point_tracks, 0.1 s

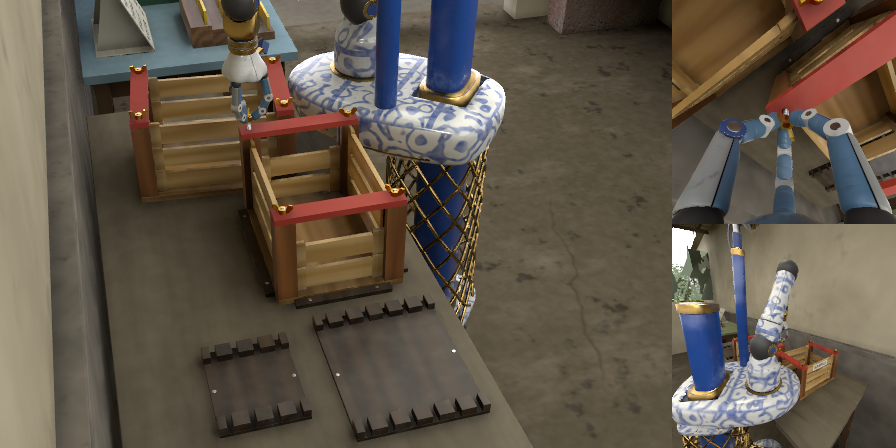R -188 -233 1878, 0 80 60, 61 47 -63, 11, tips 0 -11 146, 13 8 146, -12 7 146. Base. Camera 1953, 0 -80 -59
0: (243.0, 61.5, 1.806)
1: (242.4, 110.2, 1.887)
2: (250.3, 115.9, 1.868)
3: (0.000, -0.011, 0.146)
4: (0.013, 0.008, 0.146)
5: (-0.012, 0.007, 0.146)
base: (0.000, 0.000, 0.000)

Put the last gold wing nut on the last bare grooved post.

0: (243.1, 64.5, 1.811)
1: (243.8, 114.0, 1.889)
2: (248.9, 117.7, 1.876)
3: (-0.001, -0.005, 0.143)
4: (0.001, 0.002, 0.140)
5: (-0.001, 0.003, 0.141)
